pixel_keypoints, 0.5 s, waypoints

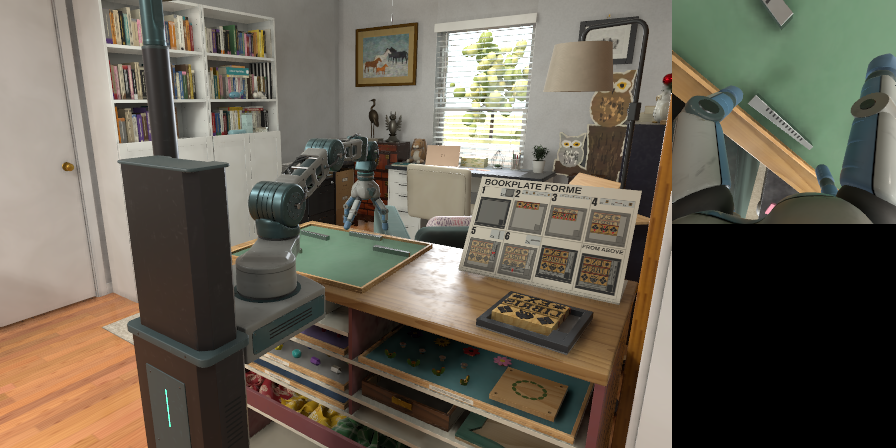R 107 -4 1696, 1 96 26, -82 -14 55, 144, tips 0 -82 158, 124 0 138, 0 82 157, -124 0 139. Base. Camera 500, -1 -97 -26

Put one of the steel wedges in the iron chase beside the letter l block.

R528463506547515507511506504i500500500m500500500r499500500 B500500500
